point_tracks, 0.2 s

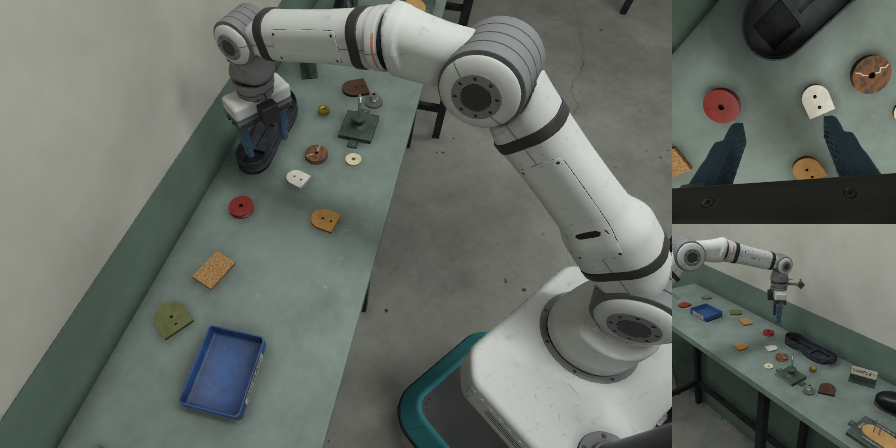R -135 -160 845, 2 56 83, 80 -51 33, 66. Camera 736, -1 -57 -82
0: (254.6, 89.4, 0.746)
1: (245.9, 150.1, 0.831)
2: (283.9, 130.3, 0.859)

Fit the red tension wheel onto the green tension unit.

0: (227.2, 108.1, 0.728)
1: (222.5, 169.7, 0.811)
2: (259.3, 145.9, 0.843)
